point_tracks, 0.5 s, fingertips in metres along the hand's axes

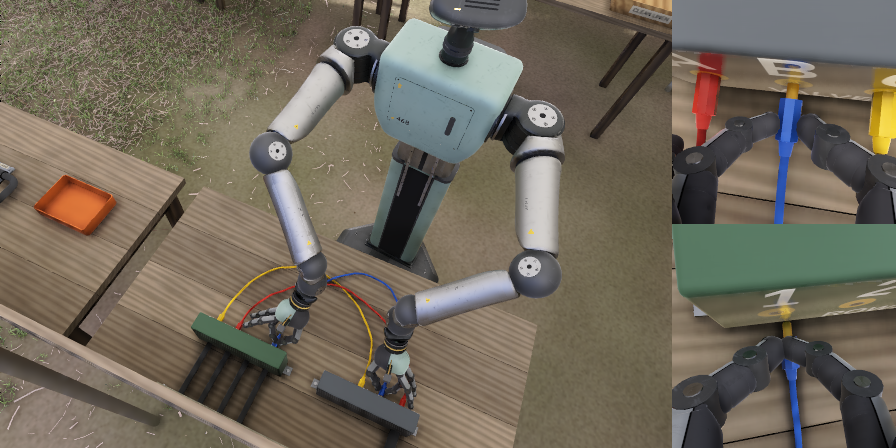R -163 326 1245, -44 77 47, -86 -51 4, 0, tips 0 -8 144, 23 97 134, 0 4 146, -23 97 134. L 132 446 1199, -13 89 44, -93 -26 25, 9, tips 0 17 144, 23 -78 144, 0 -9 146, -23 -78 145. Base. Camera 2148, 6 -50 -86
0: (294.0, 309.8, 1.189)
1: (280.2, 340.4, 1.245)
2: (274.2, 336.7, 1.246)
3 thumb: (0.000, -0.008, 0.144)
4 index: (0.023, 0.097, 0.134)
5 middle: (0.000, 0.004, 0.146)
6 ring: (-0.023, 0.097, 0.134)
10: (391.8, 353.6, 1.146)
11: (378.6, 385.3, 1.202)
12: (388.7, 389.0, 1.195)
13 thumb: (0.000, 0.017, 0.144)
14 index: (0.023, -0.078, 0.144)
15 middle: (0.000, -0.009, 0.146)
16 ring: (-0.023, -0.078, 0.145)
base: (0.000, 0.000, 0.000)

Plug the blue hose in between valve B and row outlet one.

3 thumb: (0.000, -0.007, 0.143)
4 index: (0.023, 0.091, 0.138)
5 middle: (0.000, 0.000, 0.144)
6 ring: (-0.023, 0.093, 0.136)
10: (390.3, 357.3, 1.140)
11: (378.6, 389.5, 1.196)
12: (385.7, 392.2, 1.191)
13 thumb: (0.000, -0.005, 0.133)
15 middle: (0.000, 0.024, 0.125)
